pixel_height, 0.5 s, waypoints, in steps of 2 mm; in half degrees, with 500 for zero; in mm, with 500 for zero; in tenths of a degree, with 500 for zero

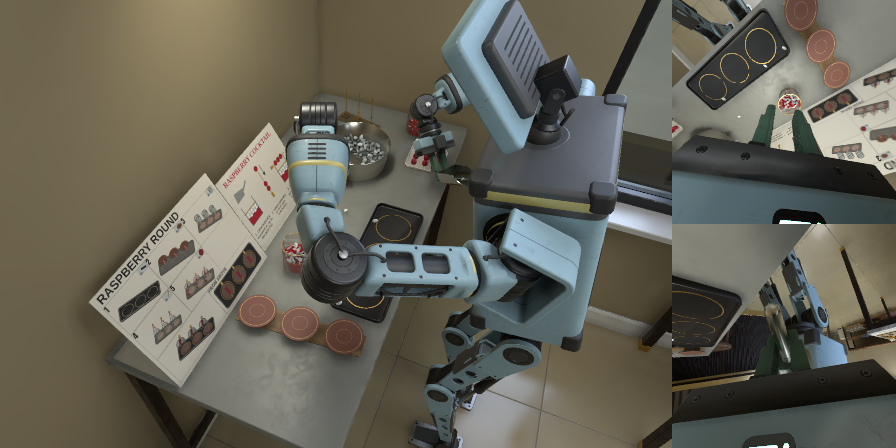R 328 995 1116, 29 68 -67, 91 3 42, 15. L -26 782 802, 0 100 0, -94 0 -35, 25. Base. Camera 1970, 1 74 68, 100 -1 0

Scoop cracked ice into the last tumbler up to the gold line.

R439178483506458505485 L319196594 B500500500
